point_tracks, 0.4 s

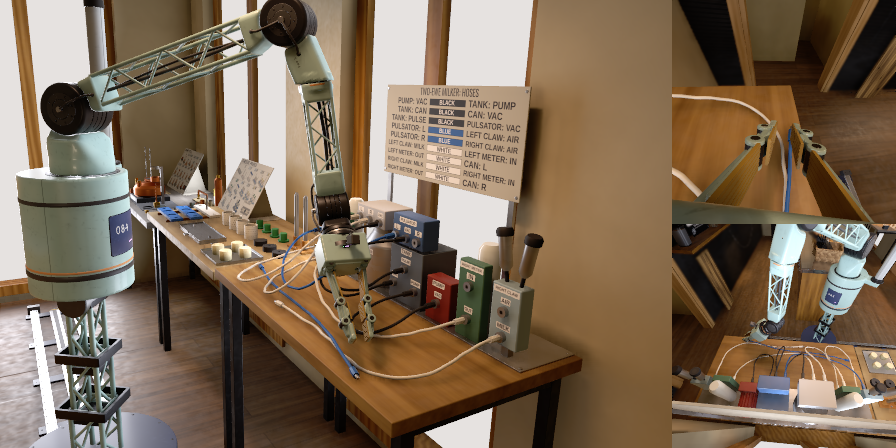R 54 247 1298, 19 85 -49, -96 5 -29, 28. Base. Camera 639, 2 -97 -24
0: (347.9, 282.8, 1.356)
1: (367.9, 328.7, 1.305)
2: (348.5, 330.8, 1.291)
base: (0.000, 0.000, 0.000)

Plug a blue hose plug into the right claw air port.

0: (342.1, 304.1, 1.341)
1: (362.0, 351.4, 1.289)
2: (342.2, 353.8, 1.276)
